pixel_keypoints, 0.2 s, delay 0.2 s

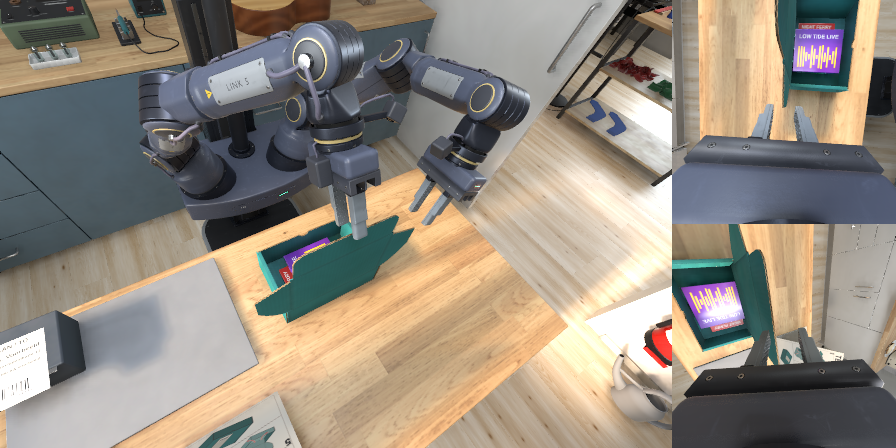R 22 -1 466, 14 85 51, 49 39 -78, 40. L 170 -22 611, -38 74 56, -50 -67 55, 30. Base. Camera 714, 10 -56 -82

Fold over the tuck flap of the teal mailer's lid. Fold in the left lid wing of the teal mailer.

R498412579500505566519529573 L607429541566489536582513537 B500500500
